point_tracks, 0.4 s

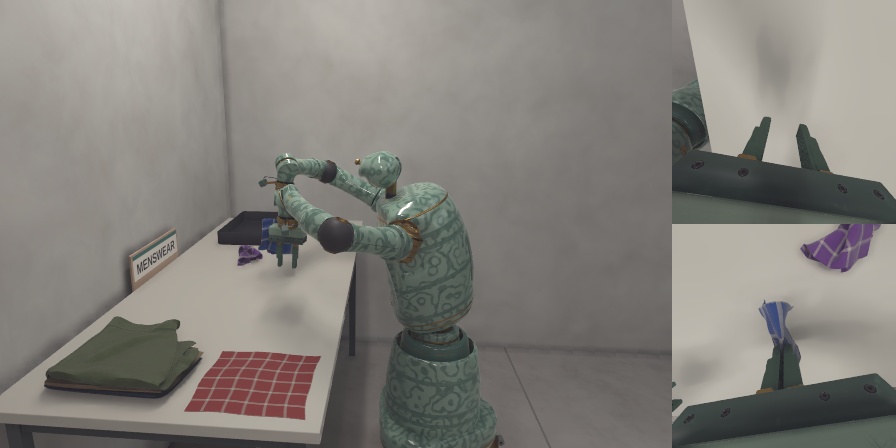R -204 -6 1818, -14 96 26, 6 -25 97, 2. L -154 124 1571, -5 96 26, -97 -11 22, 37. Base. Camera 1436, 0 -97 -25
0: (283.0, 189.5, 1.787)
1: (278.8, 222.2, 1.807)
2: (279.9, 220.7, 1.829)
10: (287.1, 225.7, 1.539)
11: (277.8, 261.1, 1.577)
12: (294.8, 263.3, 1.565)
base: (0.000, 0.000, 0.000)

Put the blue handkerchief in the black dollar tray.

0: (283.0, 189.5, 1.787)
1: (278.9, 222.1, 1.808)
2: (279.8, 220.8, 1.827)
10: (287.1, 225.7, 1.539)
11: (277.8, 261.1, 1.577)
12: (294.8, 263.4, 1.564)
base: (0.006, -0.024, -0.008)
